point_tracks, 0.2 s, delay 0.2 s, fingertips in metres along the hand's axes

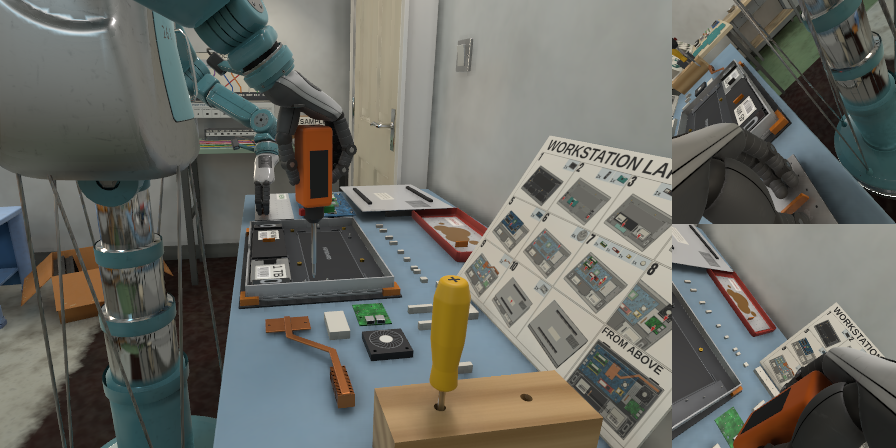R -30 -70 625, 1 95 30, 91 -14 40, 36, tips 15 19 124, 20 70 125, 4 70 125. L -191 -43 1194, -3 92 40, -15 -40 90, 24, tips 15 -27 124, 24 -67 125, 7 -66 125. Base. Camera 348, 0 -95 -30
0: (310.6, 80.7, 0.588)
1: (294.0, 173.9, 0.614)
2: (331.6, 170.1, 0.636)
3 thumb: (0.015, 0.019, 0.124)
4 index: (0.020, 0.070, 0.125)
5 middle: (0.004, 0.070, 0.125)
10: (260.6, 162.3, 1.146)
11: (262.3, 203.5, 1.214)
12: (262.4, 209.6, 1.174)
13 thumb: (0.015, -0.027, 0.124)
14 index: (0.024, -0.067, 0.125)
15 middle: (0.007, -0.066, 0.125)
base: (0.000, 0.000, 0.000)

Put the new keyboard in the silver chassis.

0: (310.3, 79.8, 0.588)
1: (298.8, 172.6, 0.616)
2: (326.5, 169.8, 0.633)
3 thumb: (0.017, 0.048, 0.116)
4 index: (0.019, 0.051, 0.119)
5 middle: (0.004, 0.061, 0.122)
10: (260.5, 163.4, 1.147)
11: (262.2, 204.8, 1.213)
12: (262.3, 210.4, 1.177)
13 thumb: (0.015, -0.030, 0.124)
14 index: (0.024, -0.064, 0.125)
15 middle: (0.007, -0.062, 0.125)
